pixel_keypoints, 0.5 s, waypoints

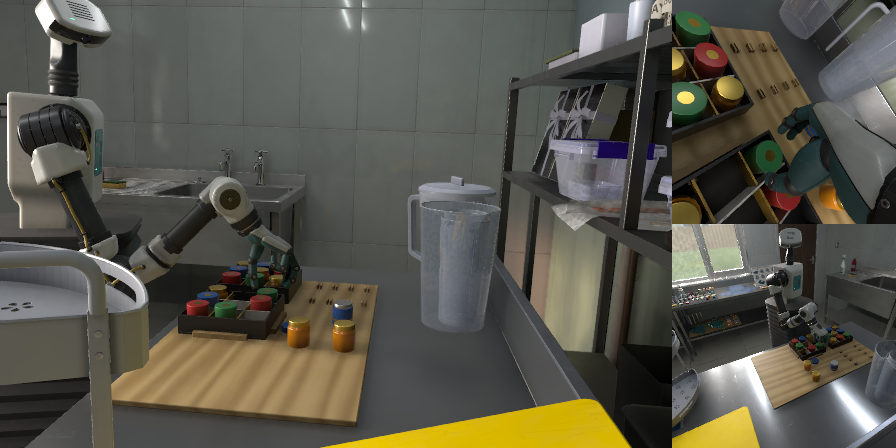R -146 131 1292, -5 99 15, 92 -1 40, 55, tips 15 11 125, 24 81 126, 6 81 126, -10 41 61, -22 40 54. Base. Camera 1253, 3 -98 -18

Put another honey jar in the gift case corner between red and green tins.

R494522376476611381508607382t500501500i500501500m501500499r500500505l501499505 B500500500
